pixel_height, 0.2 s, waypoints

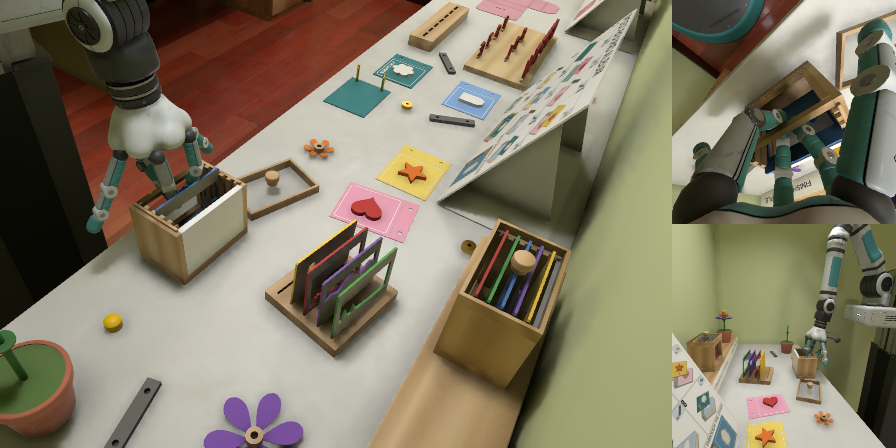R -180 509 547, 19 98 -8, 82 -20 -54, 3, tips 0 -9 146, 104 -34 136, 7 7 147, -6 6 150, -107 -35 134. Camera 593, 7 70 71, 99 -10 0

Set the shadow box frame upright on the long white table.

R172191086500500501521t500490500i508497493m505509500r494511497l496499496
